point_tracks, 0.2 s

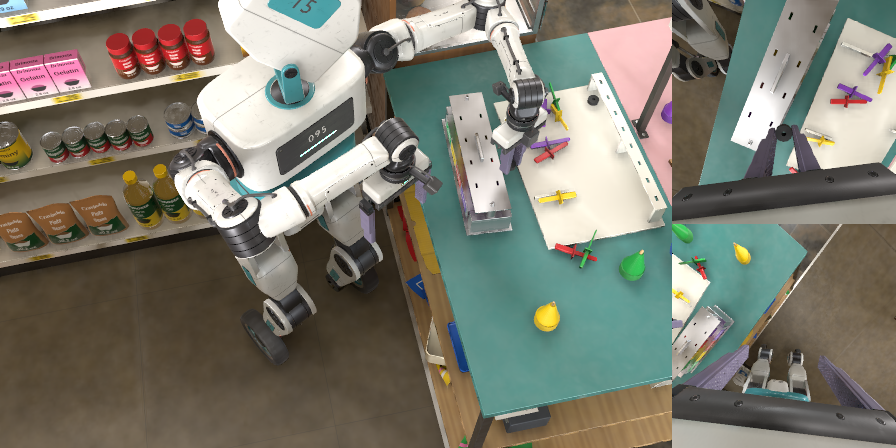R 120 -16 1579, 6 50 86, -76 58 -29, 128. L 418 -144 1867, 6 50 86, 77 -57 28, 28. Base. Camera 1728, -6 -50 -86
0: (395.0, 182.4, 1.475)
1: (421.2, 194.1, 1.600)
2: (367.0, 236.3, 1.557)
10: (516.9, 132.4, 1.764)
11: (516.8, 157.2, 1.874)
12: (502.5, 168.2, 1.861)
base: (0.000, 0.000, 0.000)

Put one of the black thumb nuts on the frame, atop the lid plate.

0: (395.0, 182.6, 1.475)
1: (421.2, 194.2, 1.600)
2: (367.0, 236.4, 1.558)
10: (511.1, 143.3, 1.750)
11: (508.4, 166.8, 1.862)
12: (500.0, 179.8, 1.845)
